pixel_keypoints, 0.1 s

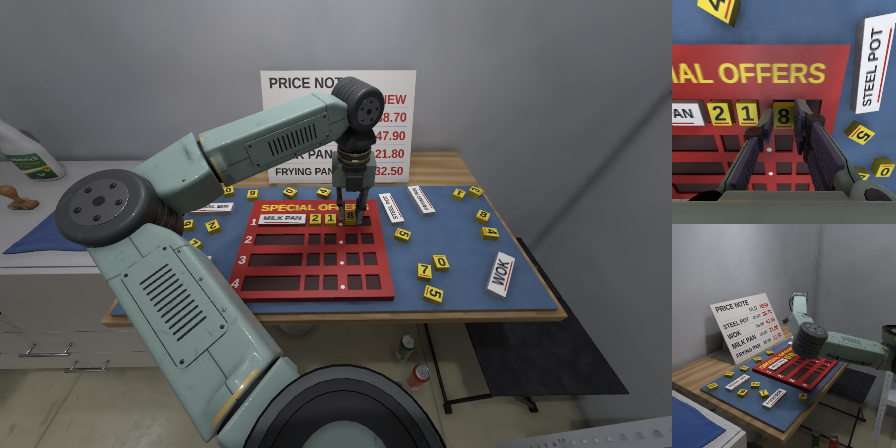R 34 -26 587, 0 69 72, 100 -1 1, 25. Base. Head 4 46. Camera 460, 0 -70 -72

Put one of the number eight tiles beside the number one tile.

R516421510509485509518485508 B500500500
